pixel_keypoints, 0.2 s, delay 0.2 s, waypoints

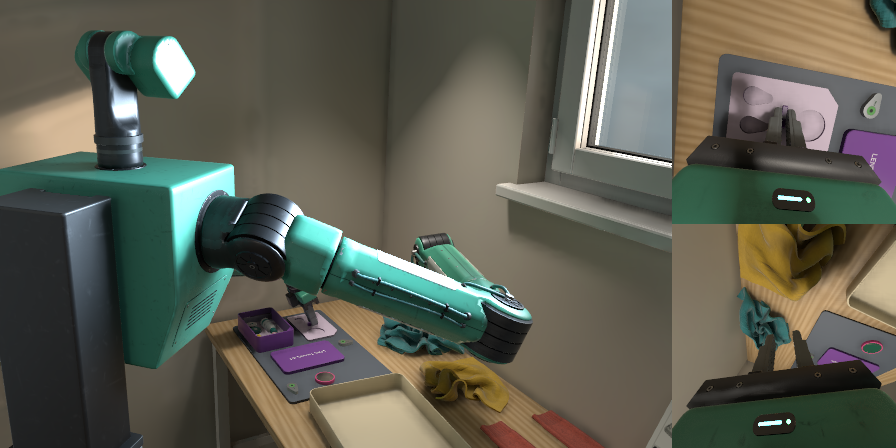R 224 214 1486, 3 75 66, -61 53 -58, 26. L -69 283 1789, 29 86 42, 46 25 -85, 7. Base. Camera 812, 2 -96 -28

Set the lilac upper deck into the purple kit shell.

R593578500 L462573492477625495474622491 B500501500
